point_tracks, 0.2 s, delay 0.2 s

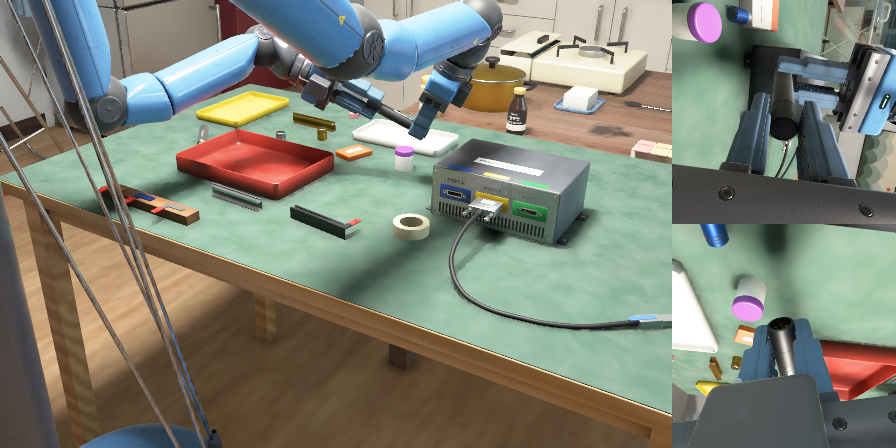R 148 -171 1311, -34 68 65, -33 56 -76, 19. L 65 -214 1317, 88 47 -4, 33 -67 -66, 25. Base. Camera 541, 0 -89 -45
0: (448.5, 71.6, 1.233)
1: (421.5, 121.4, 1.326)
2: (416.0, 131.6, 1.296)
10: (312.2, 71.6, 1.322)
11: (376.2, 92.9, 1.302)
12: (367.0, 112.6, 1.332)
base: (0.000, 0.000, 0.000)

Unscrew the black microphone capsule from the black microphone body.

0: (448.6, 71.4, 1.232)
1: (420.1, 123.7, 1.319)
2: (417.3, 128.9, 1.303)
10: (312.3, 71.5, 1.322)
11: (373.8, 98.2, 1.311)
12: (369.4, 107.3, 1.323)
